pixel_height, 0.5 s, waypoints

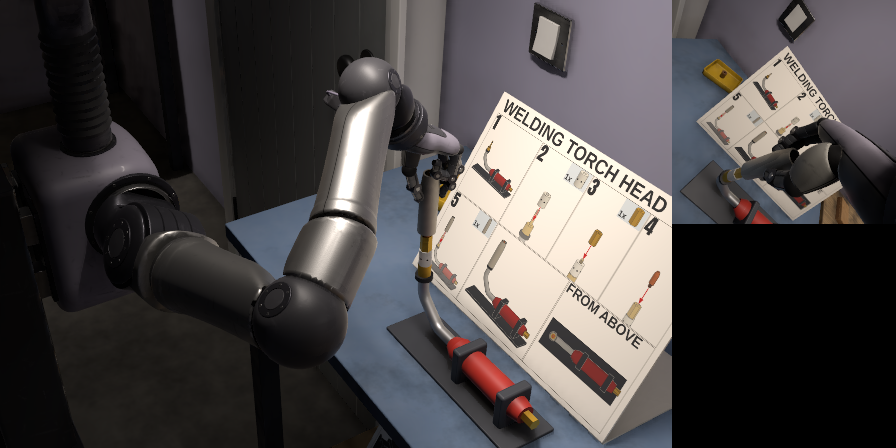R 114 650 982, 1 100 0, 86 -1 50, 18, tips 12 24 104, 20 54 105, 5 55 105, -8 35 48. Base. Camera 894, 0 58 81, 100 1 0

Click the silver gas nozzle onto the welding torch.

R427197232500500499485t501514496i499493498m500493498r500499501 B500500500
